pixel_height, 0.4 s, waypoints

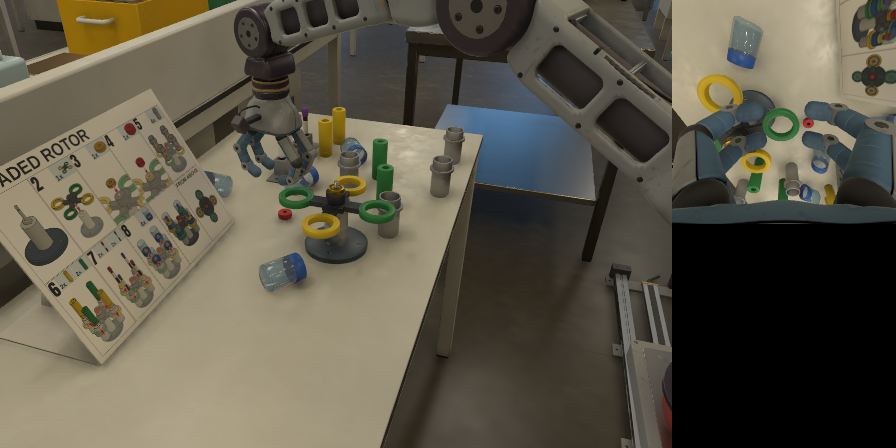R -105 449 892, 0 100 -1, -84 1 54, 40, tips 18 -28 131, 18 28 131, -18 28 130, -18 -28 130. Base. Camera 601, 0 52 85, 100 0 0

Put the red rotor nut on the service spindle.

R253186133500471500500t500500500i500500500m500500500r500500500 B500500500
